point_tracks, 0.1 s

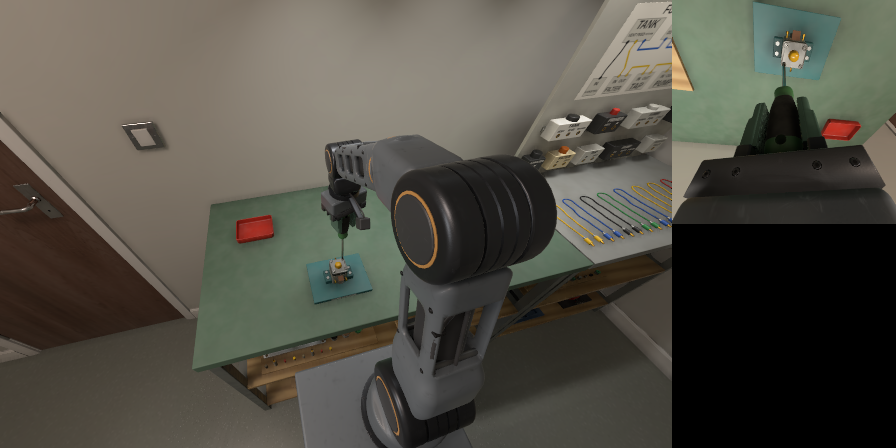R 19 -4 659, 0 68 73, -84 40 -37, 31. Base. Head -15 47. Camera 715, 0 -68 -73
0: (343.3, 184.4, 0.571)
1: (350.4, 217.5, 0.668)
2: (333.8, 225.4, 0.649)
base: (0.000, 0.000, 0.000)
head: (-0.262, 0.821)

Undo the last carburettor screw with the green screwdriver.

0: (343.2, 185.8, 0.573)
1: (348.9, 219.3, 0.669)
2: (335.0, 225.9, 0.653)
